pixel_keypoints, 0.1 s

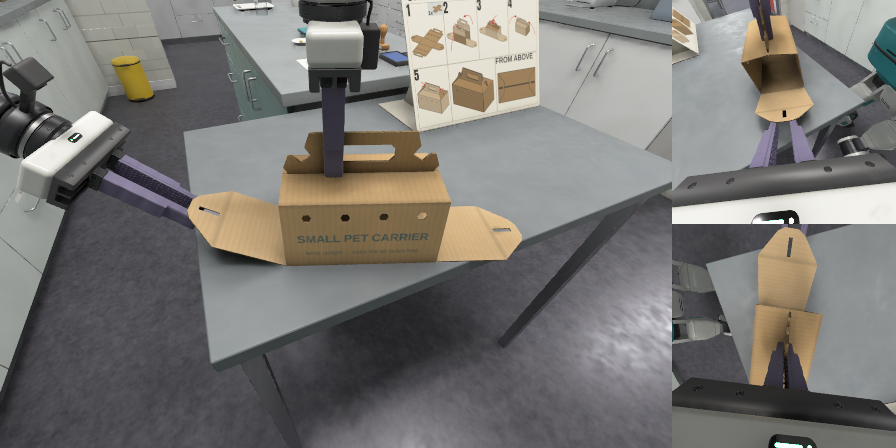R -3 -79 394, 0 72 70, -3 -70 72, 4. L -209 -18 428, 75 46 48, 3 69 -72, 21. Base. Head -5 44. Camera 336, 0 -72 -69

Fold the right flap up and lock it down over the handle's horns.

R496280522497425520496414512 L263377439357465440366438444 B500500500 E499500
